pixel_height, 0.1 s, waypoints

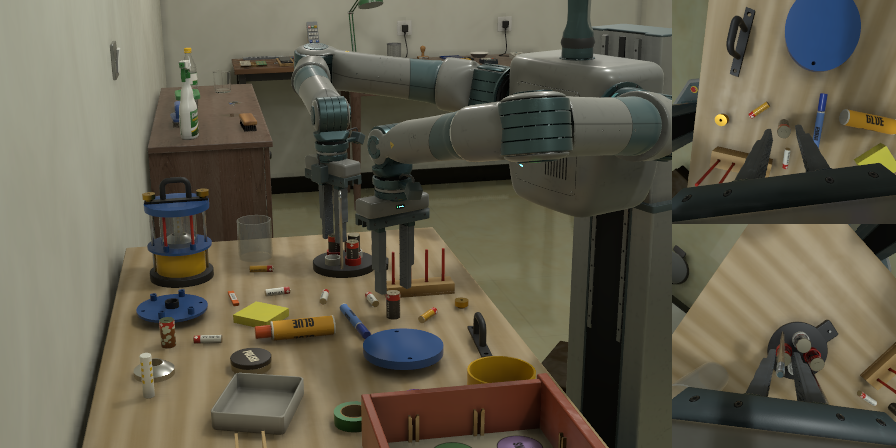R -20 622 1940, 0 100 0, 65 0 -76, 31. L 88 622 1638, 0 100 -1, -86 0 -51, 43. Base. Camera 688, -1 30 96, 100 3 0

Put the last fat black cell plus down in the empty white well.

R333233066500500500500 L392295042500500500500 B500500500
